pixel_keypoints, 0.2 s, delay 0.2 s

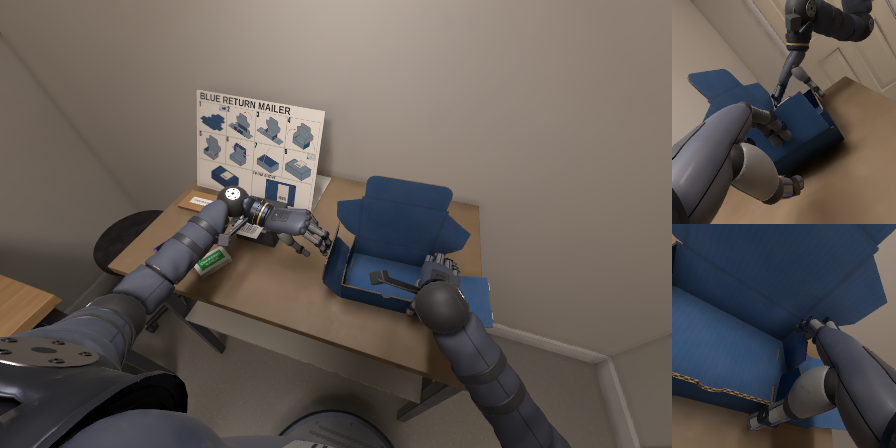R 193 156 608, 4 60 80, 43 -73 52, 96, tips 26 -4 125, 22 129 107, 3 131 107, -13 130 105, -31 124 84. L -51 65 656, 55 66 52, -79 21 57, 46, tips 15 -16 125, 24 -77 125, 6 -77 125, -10 -40 66, -22 -39 60. Base. Head 17 49. Camera 613, 0 -66 -75

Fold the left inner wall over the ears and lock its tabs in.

R597564512577637505589572509t500501500i500501500m501496503r500500500l500500499 L470495482491547482514539471t500500500i500499500m500499500r499500500l500500500 B500500500
